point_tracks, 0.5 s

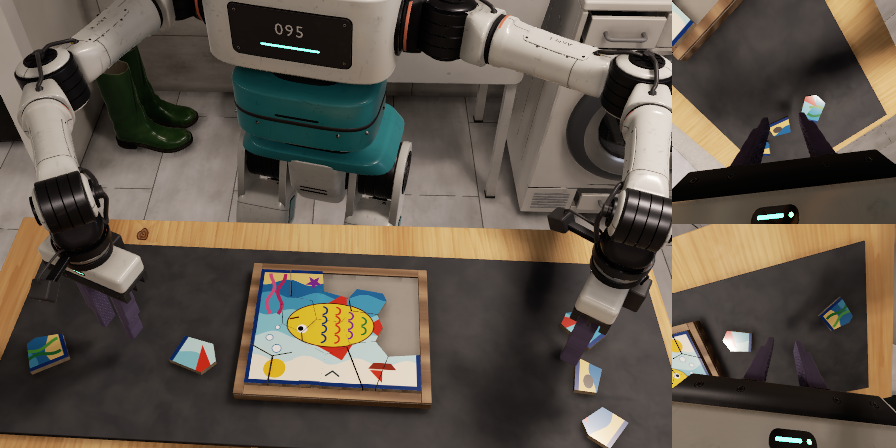R -312 142 982, 0 65 76, -91 -32 27, 38. L 344 162 963, 0 65 76, 54 -64 54, 55. Base. Camera 916, 0 -65 -76
0: (96.6, 271.8, 0.891)
1: (135.3, 328.3, 0.974)
2: (102.6, 313.8, 0.990)
10: (603.6, 288.9, 0.871)
11: (587.1, 318.3, 0.983)
12: (568.7, 357.1, 0.943)
base: (0.000, 0.000, 0.000)

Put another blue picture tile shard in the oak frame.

0: (98.1, 272.5, 0.890)
1: (136.7, 328.8, 0.974)
2: (104.0, 314.3, 0.990)
10: (605.2, 288.1, 0.873)
11: (588.5, 317.8, 0.985)
12: (570.3, 356.4, 0.944)
base: (0.000, 0.000, -0.090)
